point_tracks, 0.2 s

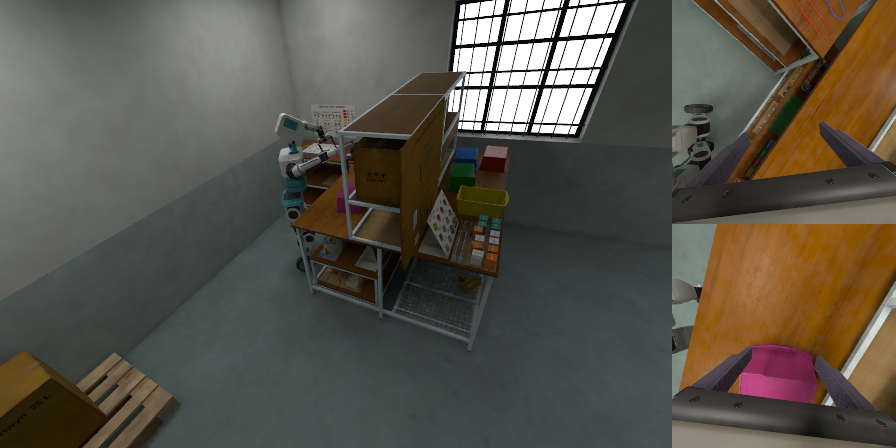R 176 -471 2542, 10 84 54, 97 5 -25, 115. L -61 -764 2916, 44 71 55, 85 -52 0, 128. Base. Camera 2210, -11 -81 -58
0: (353.6, 158.4, 2.477)
1: (347.1, 171.1, 2.559)
2: (361.8, 171.1, 2.525)
10: (323.9, 139.6, 2.850)
11: (335.2, 145.9, 2.915)
12: (323.1, 153.4, 2.916)
base: (0.000, 0.000, 0.000)

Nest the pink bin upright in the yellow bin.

0: (353.6, 161.1, 2.484)
1: (347.2, 173.6, 2.566)
2: (361.8, 173.8, 2.531)
10: (323.9, 139.6, 2.849)
11: (335.3, 145.9, 2.915)
12: (323.2, 153.4, 2.916)
